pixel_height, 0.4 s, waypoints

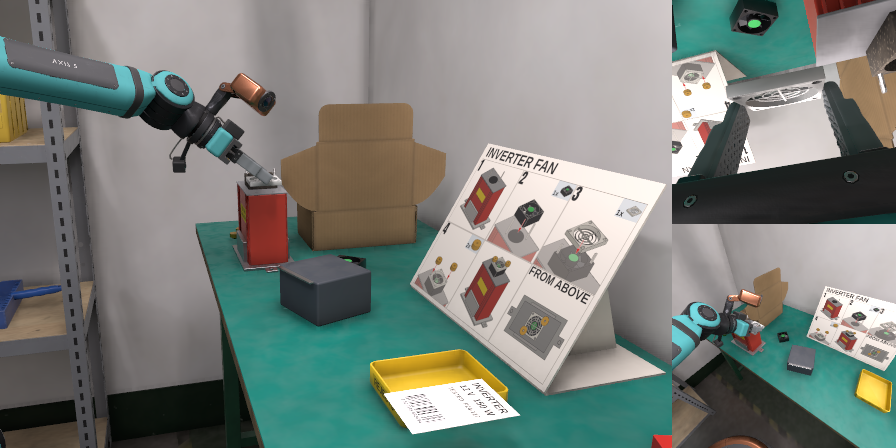R -143 209 1197, 74 64 21, -28 0 96, 59. Camera 411, 0 25 97, 100 0 0

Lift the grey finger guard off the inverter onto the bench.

R268246078500503500491
